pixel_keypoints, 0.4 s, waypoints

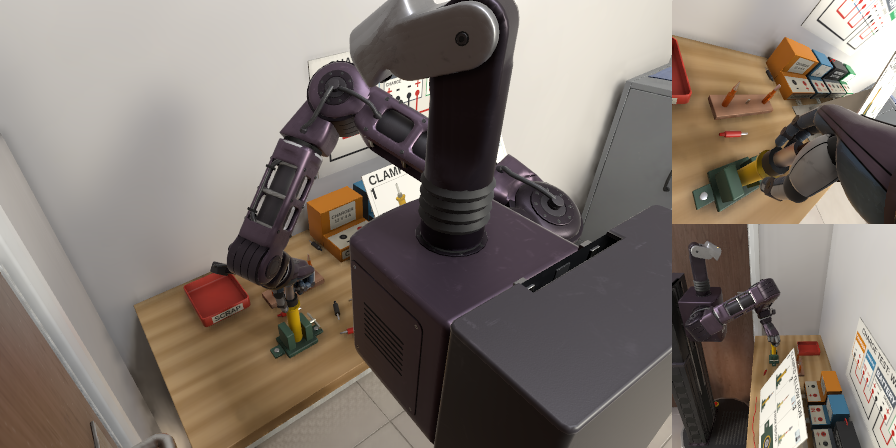R -84 137 804, 6 81 58, 36 -56 75, 36, tips 13 15 105, 20 64 105, 5 64 105, -8 34 56, -18 33 50. Base. Camera 697, -6 -81 -58

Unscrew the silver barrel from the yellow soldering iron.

R445533500448621504459596496t500505500i500495500m500495500r500500500l501500499 B500500500
